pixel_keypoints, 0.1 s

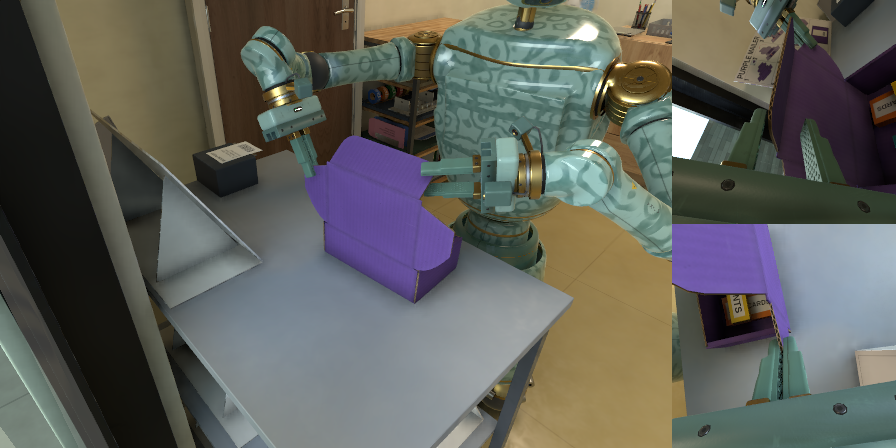R -44 -99 805, 34 91 22, -70 40 -59, 2. L 144 -68 674, -95 1 30, 24 62 75, 35. Base. Camera 534, 0 -83 -55

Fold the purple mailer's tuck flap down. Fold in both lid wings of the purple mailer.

R451322500478414498472419502 L688411465605441487598408475 B500500500
